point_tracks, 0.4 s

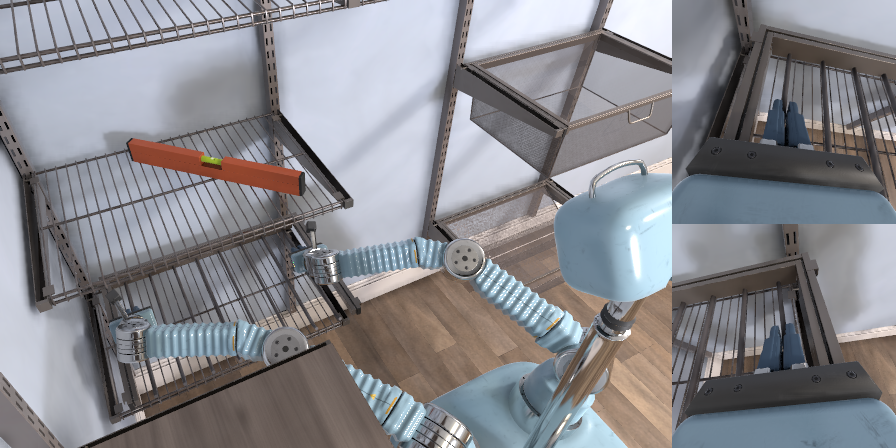R -107 78 1431, -38 -11 92, 89 -31 33, 8. L -506 225 1274, -38 -10 92, 89 -31 33, 8. Camera 1685, 0 -73 -68
0: (311.5, 258.4, 1.321)
1: (292.3, 252.6, 1.426)
2: (301.5, 249.3, 1.435)
10: (132.9, 326.6, 1.164)
11: (138.1, 310.9, 1.279)
12: (126.6, 315.0, 1.270)

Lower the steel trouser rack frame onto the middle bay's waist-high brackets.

0: (312.0, 256.6, 1.314)
1: (293.9, 249.6, 1.420)
2: (300.4, 247.3, 1.426)
10: (132.6, 325.5, 1.157)
11: (135.8, 309.6, 1.270)
12: (127.6, 312.6, 1.264)
